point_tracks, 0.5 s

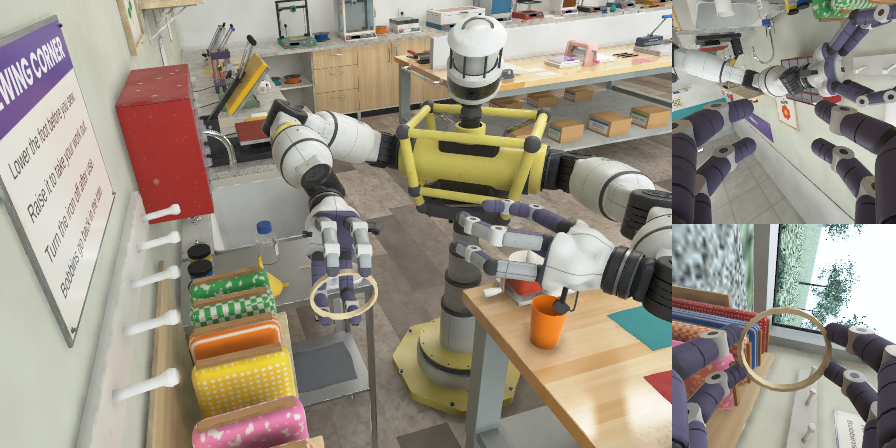R 14 127 915, 13 64 -76, 11 -77 -63, 106, tips 30 -67 234, 29 65 235, -29 68 235, -29 -65 235. L 281 6 960, -75 -29 60, -66 25 -70, 79, tips 30 52 235, 29 -53 234, -29 -53 235, -29 53 235. Camera 1768, -6 -87 -49
0: (334.3, 247.4, 1.005)
1: (338.9, 312.8, 0.954)
2: (347.0, 266.9, 0.875)
3: (0.030, -0.067, 0.234)
4: (0.029, 0.065, 0.235)
5: (-0.029, 0.068, 0.235)
6: (-0.029, -0.065, 0.235)
10: (539.0, 245.2, 0.888)
11: (466.0, 232.8, 0.925)
12: (489.3, 219.9, 0.995)
13: (0.030, 0.052, 0.235)
14: (0.029, -0.053, 0.234)
15: (-0.029, -0.053, 0.235)
16: (-0.029, 0.053, 0.235)

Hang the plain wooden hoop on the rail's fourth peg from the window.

0: (306.0, 259.5, 0.965)
1: (287.0, 324.0, 0.911)
2: (284.7, 282.9, 0.840)
3: (0.030, -0.058, 0.234)
4: (0.029, 0.053, 0.234)
5: (-0.029, 0.054, 0.234)
6: (-0.029, -0.053, 0.234)
10: (539.0, 245.3, 0.888)
11: (466.1, 232.8, 0.925)
12: (489.3, 219.9, 0.995)
13: (0.030, 0.053, 0.234)
15: (-0.029, -0.052, 0.234)
16: (-0.029, 0.053, 0.234)
